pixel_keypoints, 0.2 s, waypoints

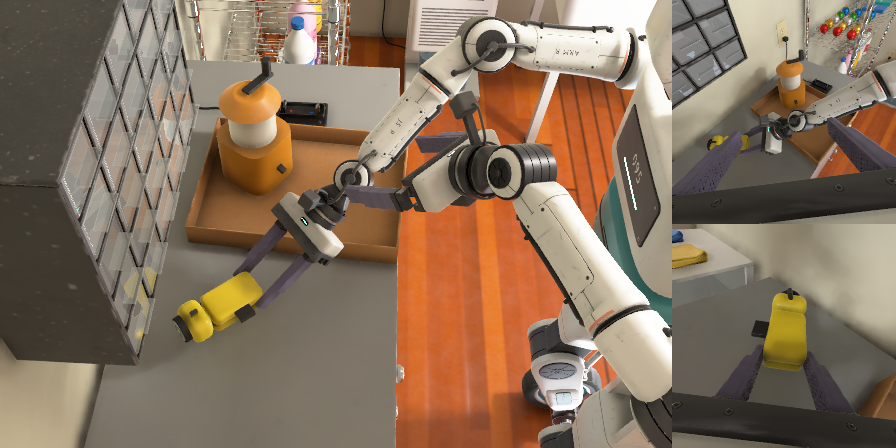R -143 109 1343, -67 72 18, -59 -67 45, 60. L 77 -78 1099, -51 -7 86, 74 -54 40, 128. Camera 1215, 0 -60 -80

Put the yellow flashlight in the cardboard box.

R467503499431597500410555498 L606418500590377500515457500
